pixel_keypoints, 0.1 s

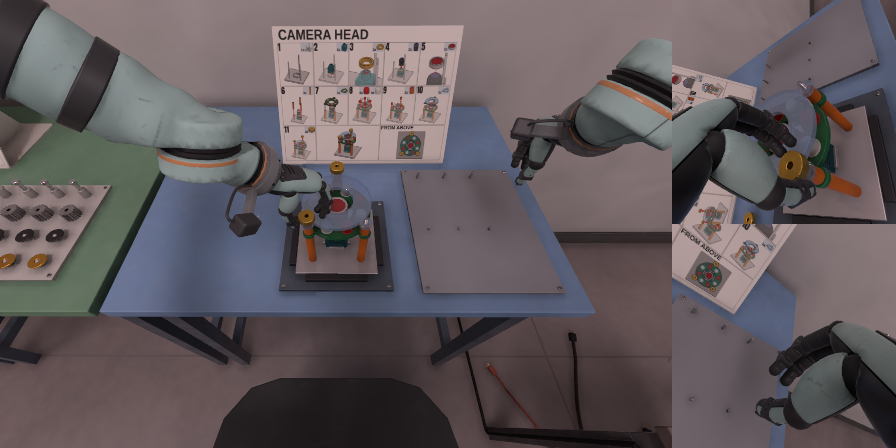R 286 -83 433, 0 58 82, 35 -77 54, 23, tips 13 22 105, 20 57 105, 5 57 105. L -45 -12 445, 0 59 81, -84 44 -32, 33, tips 13 -17 105, 20 -63 106, 6 -62 105. Base. Head 0 48. Camera 509, 0 -58 -82

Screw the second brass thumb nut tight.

R736307500682431500682404500t500500500i500501500m500501500 L461399497458506485479468512t500501500i500500500m500499500 B500500500 E500500
